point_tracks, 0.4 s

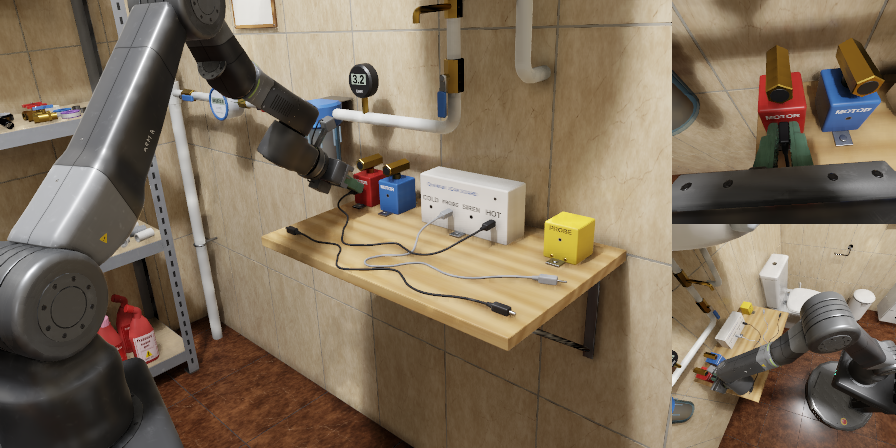R 41 -83 1274, 65 30 70, 66 22 -72, 12. Base. Camera 445, -8 -93 -37
0: (316.9, 165.2, 1.190)
1: (348.7, 184.0, 1.285)
2: (358.7, 186.5, 1.263)
base: (0.000, 0.000, 0.000)

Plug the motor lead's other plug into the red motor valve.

0: (316.7, 164.7, 1.191)
1: (344.9, 182.8, 1.294)
2: (362.3, 187.1, 1.254)
